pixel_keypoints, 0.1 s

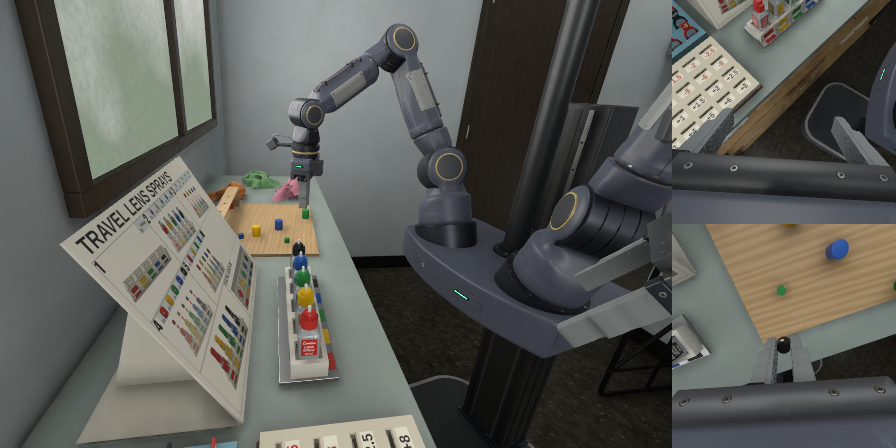R -84 -57 884, -6 92 38, 13 -37 92, 14. L 243 75 327, -50 59 64, 64 -25 73, 110. Base. Camera 410, 6 -93 -37

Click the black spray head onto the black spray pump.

R468394418465470424468465419 L882508500752576500739661501 B500500500
